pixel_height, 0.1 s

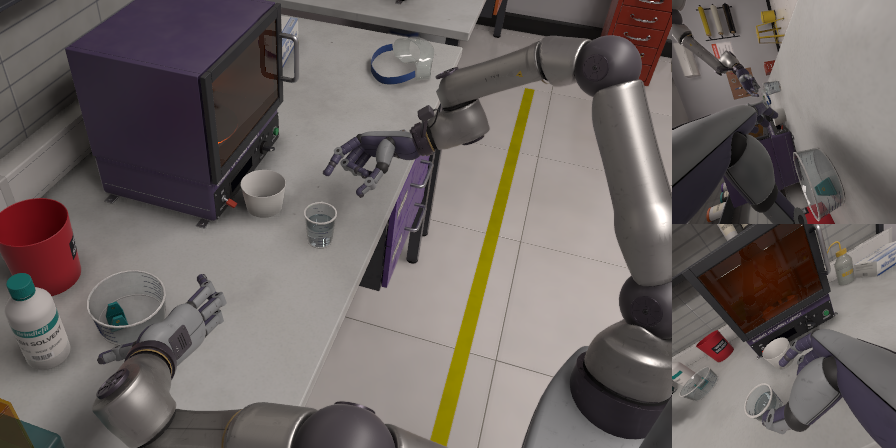R 44 779 1000, -61 48 -62, -67 10 74, 40, tips 17 8 137, 26 94 139, 5 37 98, -11 30 88. L -251 800 656, -58 47 66, -75 0 -66, 106, tips 17 40 117, 32 -141 117, 5 -139 119, -20 -139 115. Camera 885, 2 67 75, 100 -3 0

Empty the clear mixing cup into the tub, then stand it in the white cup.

Rt500500500i500500500m500500500r500500500 L156323085t500501498i500497497m500493495r499494496
